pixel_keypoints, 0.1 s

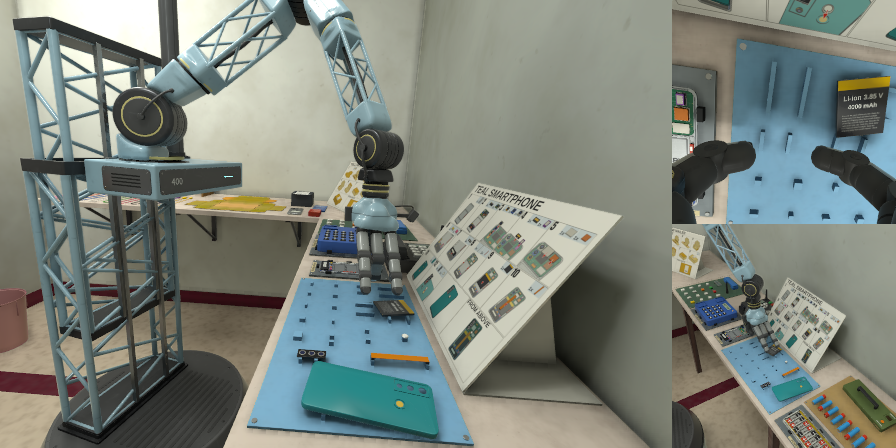R 77 113 717, -5 99 16, 7 17 -98, 50, tips 0 -38 160, 30 125 157, 0 36 163, -30 124 157. Camera 314, 6 -97 -22

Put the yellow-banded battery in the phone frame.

R550504424541576439551597424t500500500i500500500m500501500r500500500
